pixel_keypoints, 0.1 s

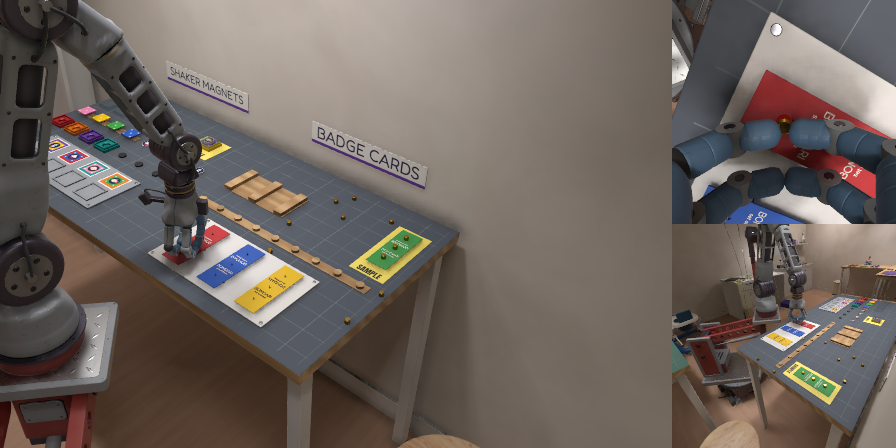R -318 56 1330, -5 81 58, 15 -57 81, 4, tips 18 -9 131, 18 11 131, -18 7 131, -18 -8 131. Base. Camera 1657, 5 -81 -58

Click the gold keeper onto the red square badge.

R347470502351543504354535500t500503500i500495500m500497500r500504500 B500500500
